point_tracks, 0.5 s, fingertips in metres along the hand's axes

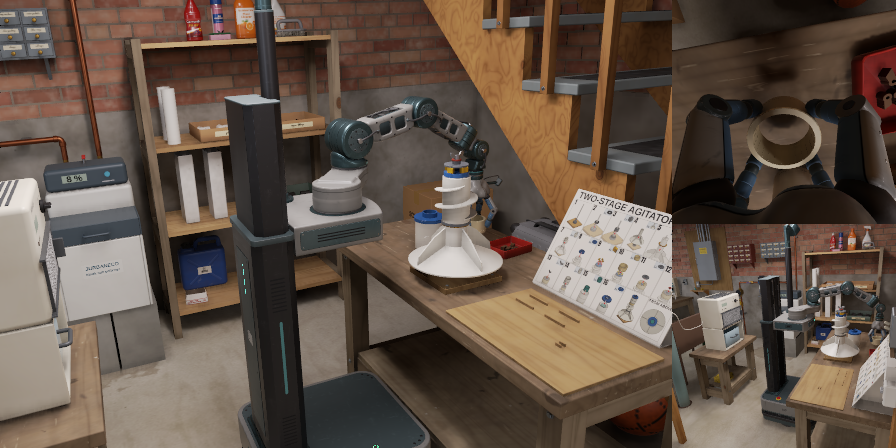R 490 -10 2063, 5 95 32, -50 30 -81, 82, tips 0 -50 157, 50 0 157, 0 51 157, -51 0 157. Base. Camera 712, -5 -95 -31
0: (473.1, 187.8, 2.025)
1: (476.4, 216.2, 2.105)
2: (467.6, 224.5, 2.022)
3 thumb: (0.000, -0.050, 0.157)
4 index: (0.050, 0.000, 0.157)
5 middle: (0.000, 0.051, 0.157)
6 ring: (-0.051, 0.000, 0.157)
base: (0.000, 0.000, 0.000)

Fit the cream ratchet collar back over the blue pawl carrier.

0: (473.2, 180.7, 2.001)
1: (476.0, 210.3, 2.074)
2: (468.3, 217.3, 2.003)
3 thumb: (0.000, -0.033, 0.153)
4 index: (0.024, 0.000, 0.150)
5 middle: (0.000, 0.023, 0.150)
6 ring: (-0.023, 0.000, 0.149)
base: (0.000, 0.000, -0.001)
